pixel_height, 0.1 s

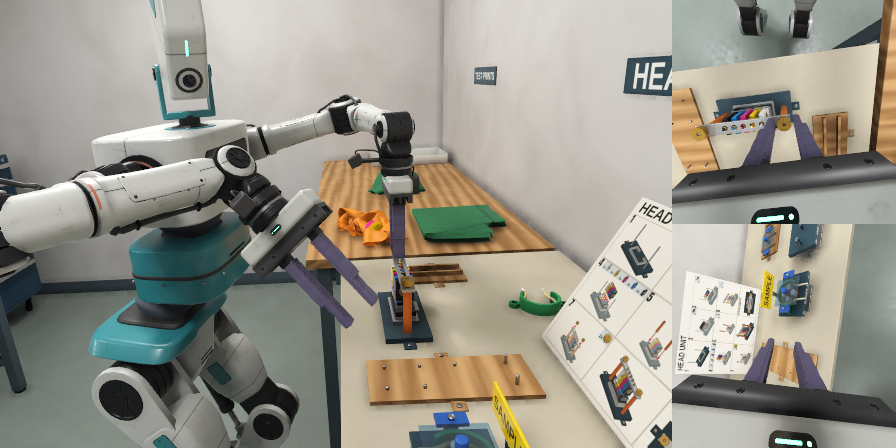R 12 304 578, 65 71 -27, -73 68 2, 37. L 113 364 951, 0 100 0, -1 0 100, 34. Base. Camera 489, -2 30 95, 100 6 0

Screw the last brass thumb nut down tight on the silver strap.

R356306185 L397247125500447500500 B500500500
